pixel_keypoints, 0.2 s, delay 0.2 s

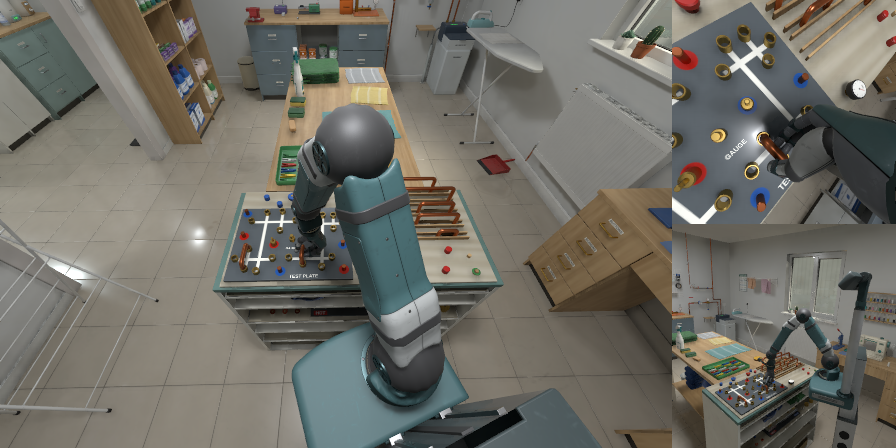R -111 89 844, -60 54 59, 79 31 52, 19, tips 15 29 125, 23 64 125, 7 62 126. Base. Head -21 51. Camera 792, 0 -62 -78

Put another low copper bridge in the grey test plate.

R486513491460534496472542499t500498500i500502500m500505500 B500500500
